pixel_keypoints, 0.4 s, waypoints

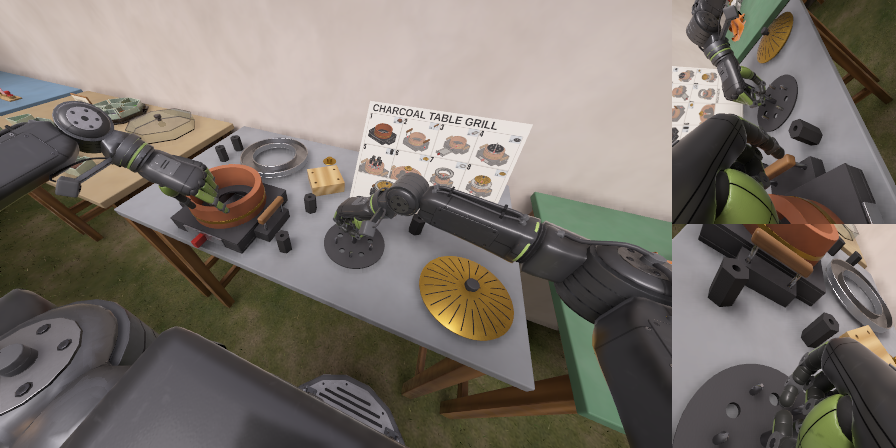R 34 25 604, -5 64 76, -78 -51 37, 0, tips 18 37 105, 19 55 107, 6 45 63, -10 42 57, -22 41 52. L -297 -40 517, 11 48 87, -97 -12 19, 51, tips 15 -1 125, 15 -91 126, 6 -43 75, -10 -40 66, -22 -39 59. Base. Head 23 48. Camera 515, 0 -67 -75

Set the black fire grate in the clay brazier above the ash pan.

R517465500518518492506507506t499484501i497518500m500499511r500498507l500498507 L376421530392478504414476525t501480499i501518499m500500498r500500499l500500499 B500501500 E499500
